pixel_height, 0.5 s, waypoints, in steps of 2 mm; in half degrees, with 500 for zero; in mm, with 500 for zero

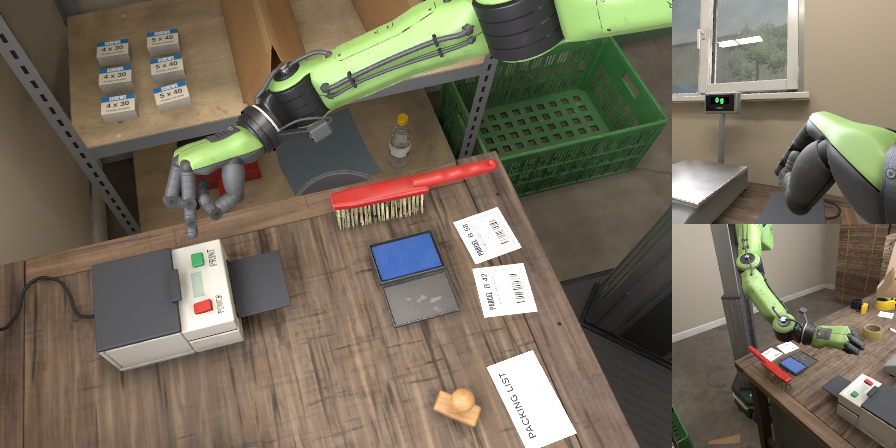R -197 643 360, -29 61 -74, -82 -56 -14, 0, tips 21 44 80, 17 48 125, 6 44 74, -10 40 66. Camera 1642, -3 87 49, 100 3 0

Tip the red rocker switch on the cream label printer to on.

R206255460500499500500t500500500i500500500m500500500r500500501
